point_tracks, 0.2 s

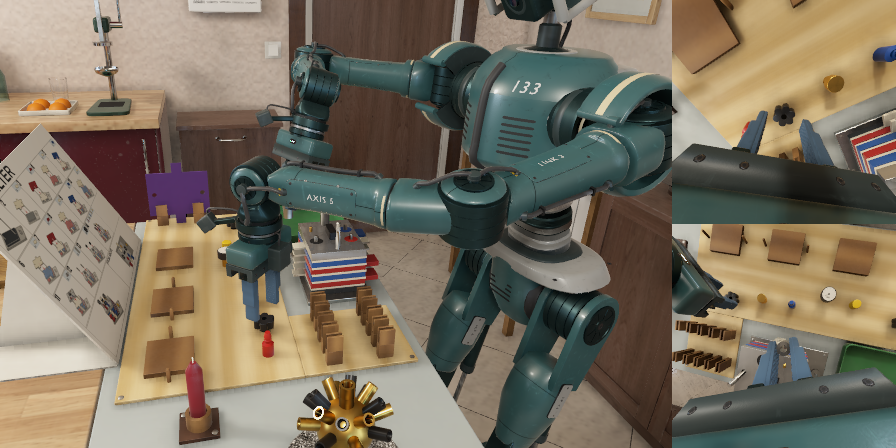R -87 -41 977, -28 94 17, -61 -31 72, 16. L -116 127 860, -2 91 42, 45 -36 81, 46. Base. Camera 522, 2 -91 -41
0: (304.8, 135.7, 0.956)
1: (292.7, 203.1, 0.964)
2: (281.6, 197.4, 0.990)
10: (258.7, 235.1, 0.810)
11: (273.1, 293.2, 0.886)
12: (249.8, 313.3, 0.833)
base: (0.000, 0.000, 0.000)

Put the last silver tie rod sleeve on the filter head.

0: (332.2, 128.3, 0.931)
1: (319.6, 197.1, 0.938)
2: (311.3, 194.5, 0.950)
10: (258.7, 234.9, 0.809)
11: (273.2, 293.1, 0.886)
12: (249.9, 313.1, 0.833)
